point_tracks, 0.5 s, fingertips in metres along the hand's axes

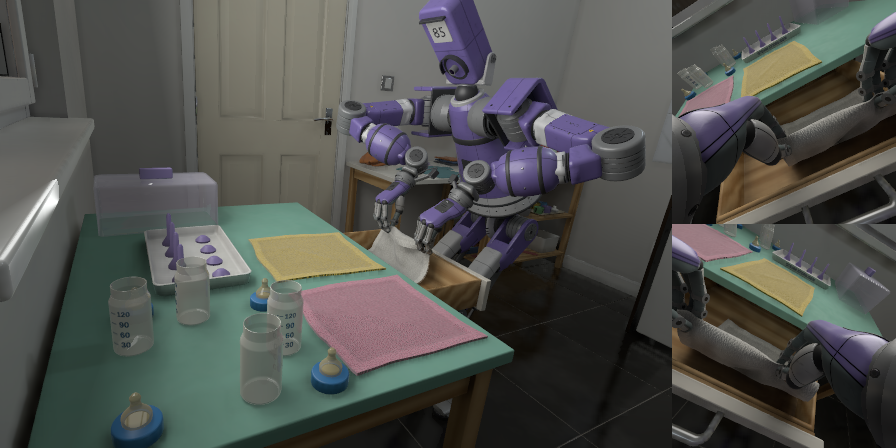R 163 10 1185, 0 99 17, -88 8 -46, 0, tips 17 45 122, 22 60 126, 3 56 125, -13 51 121. L 236 58 1053, -15 89 43, 88 -8 47, 0, tips 15 -43 123, 17 -59 126, 4 -57 125, -12 -52 122. Base. Camera 1142, 7 -95 -30
0: (390.4, 186.0, 1.165)
1: (392.3, 226.1, 1.190)
2: (386.8, 226.6, 1.181)
3 thumb: (0.017, 0.045, 0.122)
4 index: (0.022, 0.060, 0.126)
5 middle: (0.003, 0.056, 0.125)
6 ring: (-0.013, 0.051, 0.121)
10: (435.8, 203.5, 1.002)
11: (427.1, 244.4, 1.058)
12: (421.2, 245.2, 1.048)
13 thumb: (0.015, -0.043, 0.123)
14 index: (0.017, -0.059, 0.126)
15 middle: (0.004, -0.057, 0.125)
16 ring: (-0.012, -0.052, 0.122)
base: (0.000, 0.000, 0.000)

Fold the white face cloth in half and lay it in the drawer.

0: (389.6, 187.0, 1.165)
1: (391.3, 227.1, 1.189)
2: (385.8, 227.6, 1.179)
3 thumb: (0.019, 0.067, 0.110)
4 index: (0.020, 0.039, 0.118)
5 middle: (0.005, 0.049, 0.121)
10: (434.7, 204.3, 1.001)
11: (425.8, 245.2, 1.057)
12: (419.9, 246.0, 1.047)
13 thumb: (0.019, -0.067, 0.111)
14 index: (0.020, -0.039, 0.117)
15 middle: (0.005, -0.049, 0.121)
